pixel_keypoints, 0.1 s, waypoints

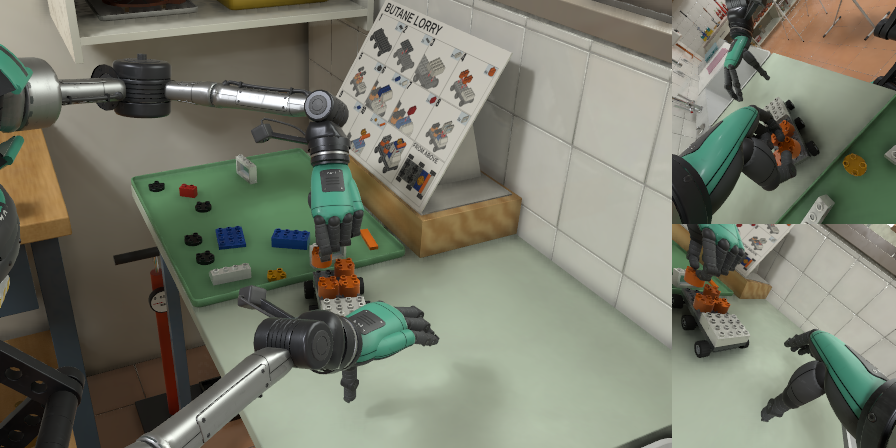R 57 174 932, 20 64 74, 68 -63 36, 96, tips 15 -12 123, 21 106 124, 4 106 125, -13 107 122, -28 104 102. L -19 47 1126, -2 87 49, -13 -49 86, 8, tips 18 -30 107, 18 -62 108, 7 -44 65, -10 -43 58, -22 -41 52. Base. Camera 674, 1 -87 -49

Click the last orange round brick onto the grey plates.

R526622500r500500500 L487454506486550503487561509t500498498i501504497m500500501r501501501l500500500 B500500500
